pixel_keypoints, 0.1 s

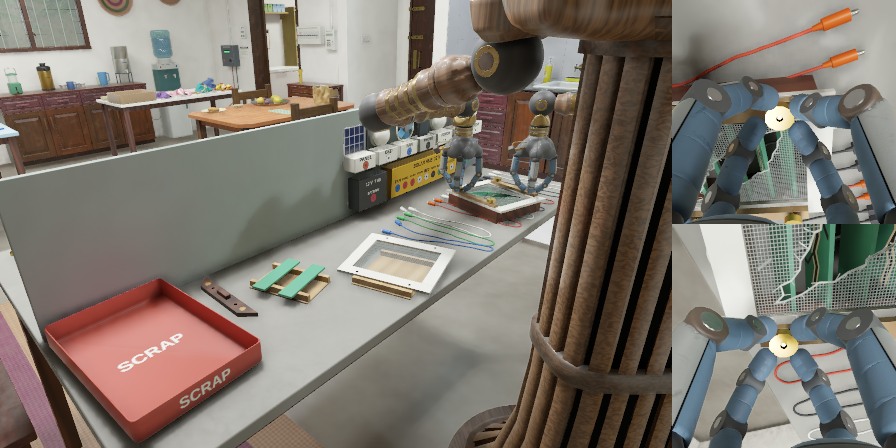R 678 -130 1567, 3 92 39, 35 -37 86, 26, tips 0 -22 178, 22 0 178, -1 23 179, -23 0 179. L 441 -138 1605, 3 92 39, -93 -11 34, 24, tips 0 20 178, 25 6 179, 14 -23 177, -17 3 175. Base. Camera 1397, -3 -92 -39

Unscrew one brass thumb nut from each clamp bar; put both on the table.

R697390498692444494693436502t500492500i508500500m501508499r491500499 L624389498613437500631440496t500511500i509496499m492493501r488498502 B500500500
